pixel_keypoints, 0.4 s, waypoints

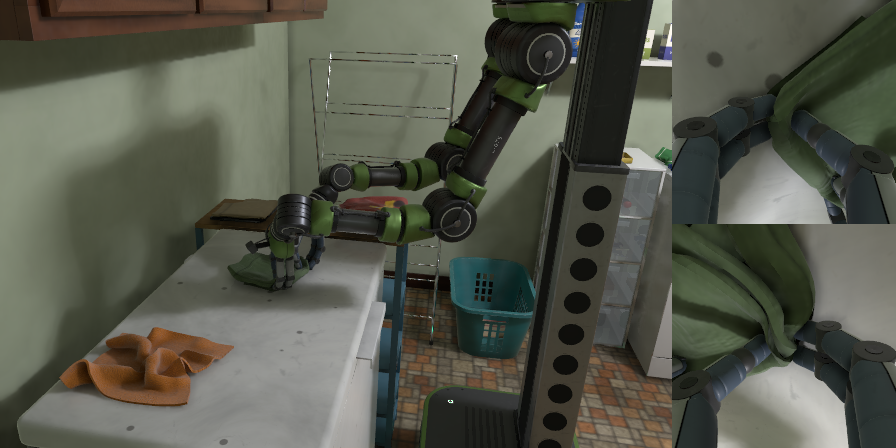R -82 101 1474, -15 96 22, 70 -5 71, 13, tips 0 -18 146, 12 13 147, -12 12 147. L -138 137 1374, -9 86 51, -39 -50 77, 10, tips 0 13 147, 12 -12 147, -12 -15 147. Base. Camera 1496, 2 -93 -36

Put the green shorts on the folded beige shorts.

R473491499464558502469557496t500500500i500492499m500491499 L444521502441578499443586504t500499499i500510500m500509500 B500500500
